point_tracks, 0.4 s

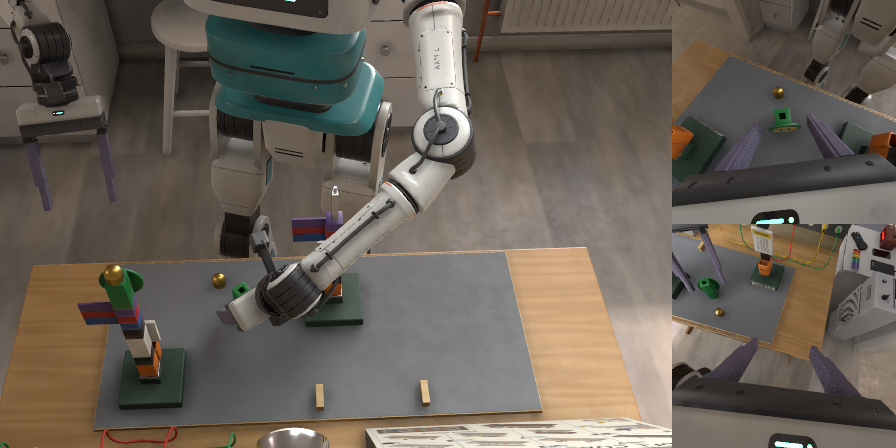R -435 -44 1287, 9 93 35, -98 14 -14, 96. L -152 132 1292, -36 15 92, 79 -48 39, 84. Base. Camera 1148, 1 -62 -78
0: (63.9, 128.1, 1.245)
1: (113.7, 192.3, 1.295)
2: (43.9, 201.8, 1.279)
10: (265.6, 296.1, 1.181)
11: (271.0, 284.9, 1.312)
12: (220.3, 316.4, 1.272)
base: (0.000, 0.000, 0.000)

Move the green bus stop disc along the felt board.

10: (265.2, 300.9, 1.195)
11: (262.6, 294.3, 1.319)
12: (228.9, 315.4, 1.292)
